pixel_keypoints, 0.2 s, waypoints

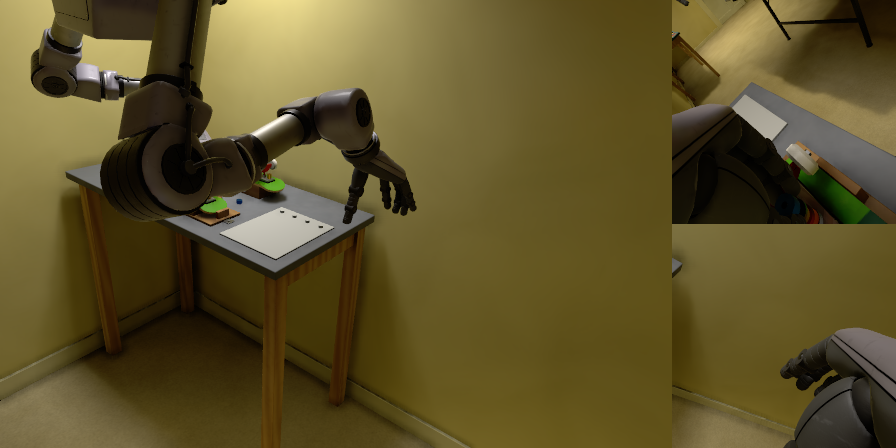R 66 -24 868, -9 90 43, 76 -22 61, 96, tips 15 -12 123, 26 105 124, 5 106 125, -16 106 122, -40 102 103. L -403 -135 1308, -10 90 43, -59 -40 70, 14, tips 15 -32 124, 22 -61 126, 5 -62 126, -12 -43 55, -28 -40 51. Base. Camera 1348, 8 -90 -43

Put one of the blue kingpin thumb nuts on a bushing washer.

R542389500511489500554471500t500500500 L358366500353426495366430504t500503500i500498500m500499499r500500500l500500500 B500500500
